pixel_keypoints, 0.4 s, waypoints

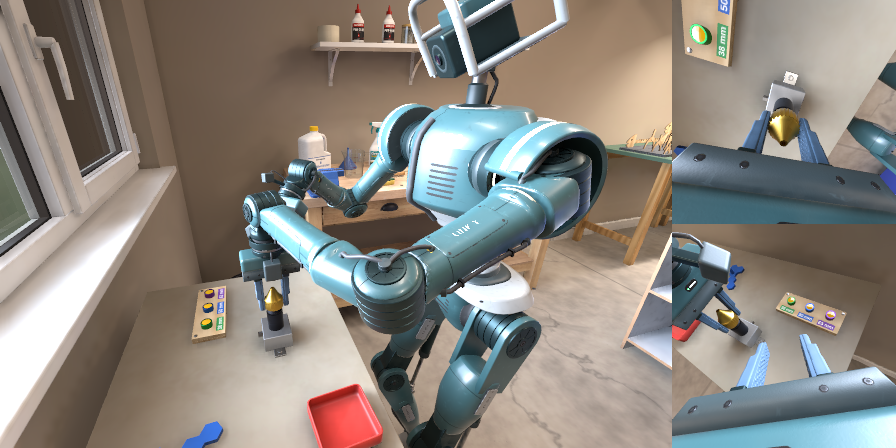R -171 42 809, -40 88 -27, -83 -22 51, 44. L -131 162 688, 1 92 40, 94 -14 31, 38. Base. Camera 526, -1 -91 -41

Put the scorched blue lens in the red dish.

R452462500 L432536498442610490432613506
